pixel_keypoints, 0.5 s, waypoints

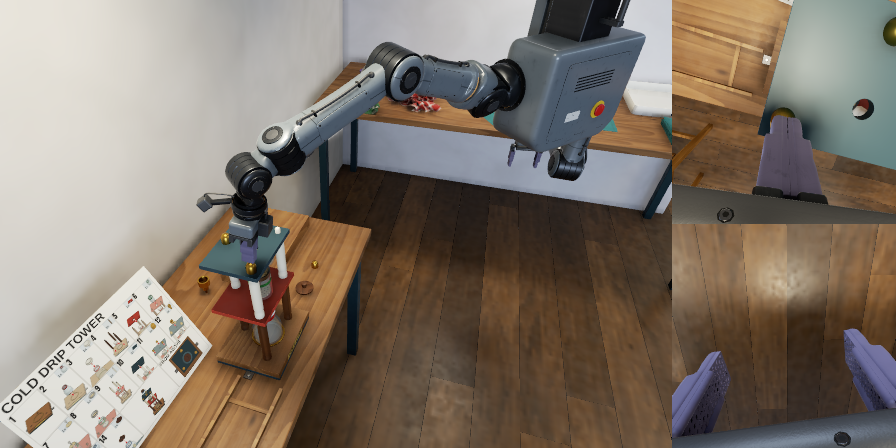R 796 -259 1876, 1 78 62, -99 -8 11, 94. L -188 68 950, -12 76 64, 22 -61 77, 0. Base. Camera 1763, -1 -78 -62

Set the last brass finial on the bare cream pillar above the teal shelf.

R691371500 L413480498419530517407560479 B500500500
